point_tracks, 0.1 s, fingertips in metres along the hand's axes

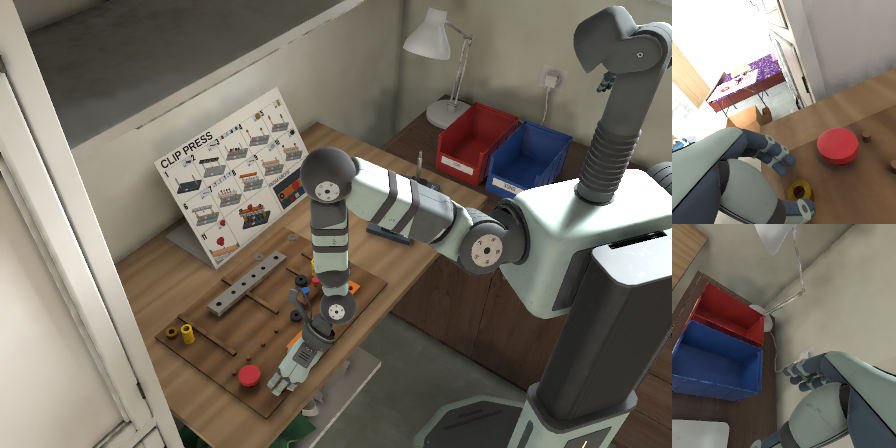R 675 -305 1444, 1 73 69, -30 -65 70, 81, tips 13 -10 103, 18 89 104, 3 90 105, -11 90 102. L -111 306 1197, -37 55 75, 41 -63 66, 35, tips 12 -16 104, 20 -63 105, 6 -63 105, -8 -34 56. Base. Camera 1091, 0 -73 -69
0: (629.3, 51.7, 1.362)
1: (626.1, 108.2, 1.409)
2: (600.3, 87.2, 1.479)
3 thumb: (0.013, -0.010, 0.103)
4 index: (0.018, 0.089, 0.104)
5 middle: (0.003, 0.090, 0.105)
6 ring: (-0.011, 0.090, 0.102)
10: (299.2, 352.3, 1.107)
11: (286.2, 364.4, 1.215)
12: (273.3, 386.1, 1.179)
13 thumb: (0.012, -0.016, 0.104)
14 index: (0.020, -0.063, 0.105)
15 middle: (0.006, -0.063, 0.105)
16 ring: (-0.008, -0.034, 0.056)
base: (0.000, 0.000, 0.000)

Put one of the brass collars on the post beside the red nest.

0: (629.2, 51.7, 1.362)
1: (626.0, 108.2, 1.410)
2: (600.2, 87.2, 1.480)
10: (299.3, 353.4, 1.109)
11: (286.3, 365.5, 1.217)
12: (273.4, 387.2, 1.181)
13 thumb: (0.012, -0.016, 0.105)
15 middle: (0.006, -0.062, 0.105)
